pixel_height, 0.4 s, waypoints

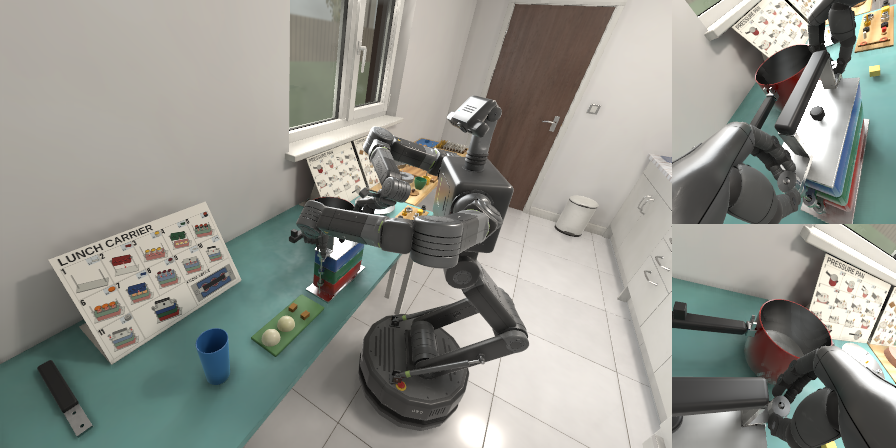R 134 571 964, -18 98 -3, -40 -4 92, 18, tips 14 30 124, 24 62 125, 6 63 125, -10 43 56, -22 41 51. L 7 574 787, 17 98 6, 16 4 -99, 17, tips 15 -30 124, 24 -62 125, 5 -62 124, -10 -43 56, -22 -42 51. Base. Camera 764, 4 51 86, 100 -9 0

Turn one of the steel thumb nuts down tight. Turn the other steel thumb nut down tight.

R357223192500461500504t500499500i499502500m500503500r500500500l501499501 L321250189499460501504t500502500i500498500m500497500r500500500l500500500 B500500500
